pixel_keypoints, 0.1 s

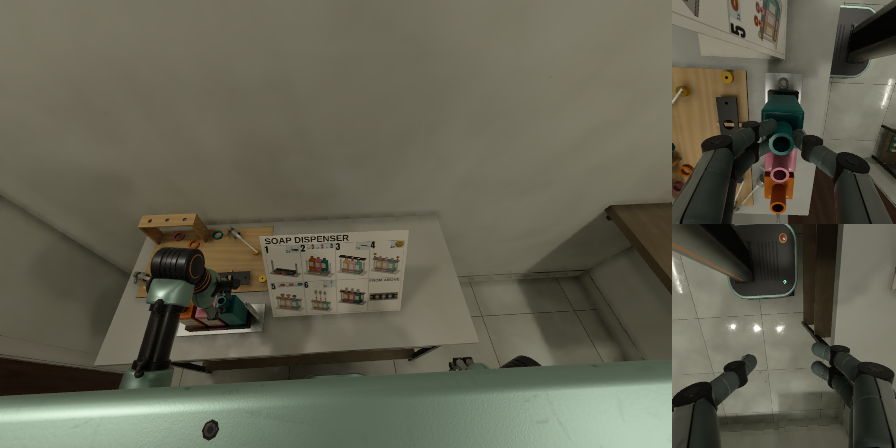R 299 391 614, 0 56 83, -5 -83 56, 59, tips 0 -39 145, 12 38 146, -12 38 146. L -307 212 703, 0 56 83, 4 83 -56, 15, tips 0 16 145, 12 -15 146, -12 -16 147. Base. Camera 1685, 0 -56 -83

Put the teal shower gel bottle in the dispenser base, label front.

R649743500632780496620715503t500500500i500501500m500501500 L363591462382622473383611462t500483493i500512496m500516494
